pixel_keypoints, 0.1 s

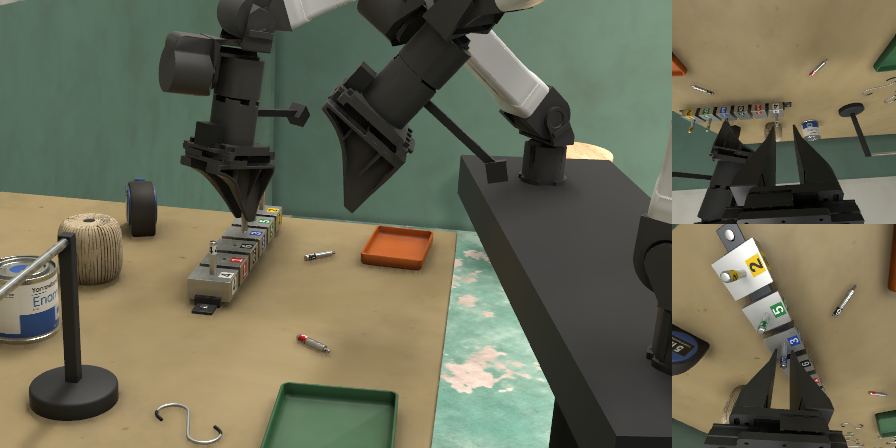R -116 -17 1283, -15 97 19, 77 24 -59, 18. L 22 -28 1072, -66 68 31, -12 32 -94, 24. Camera 461, 4 -95 -32

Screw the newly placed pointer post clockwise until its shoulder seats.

R415340503396477494421482506 L596341500
